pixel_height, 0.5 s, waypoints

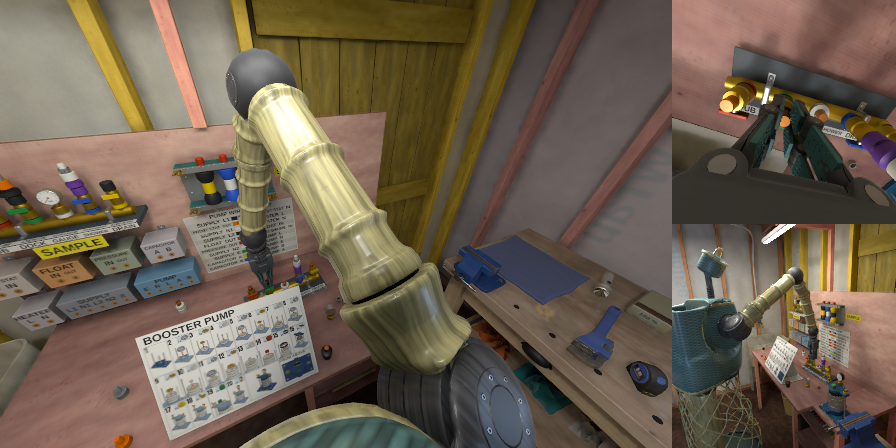R -276 699 596, 1 100 0, 88 -1 48, 11. Base. Head -49 35. Camera 822, 0 58 82, 100 0 0

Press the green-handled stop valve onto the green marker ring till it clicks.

R266280119499500500489 B500500500 E500500
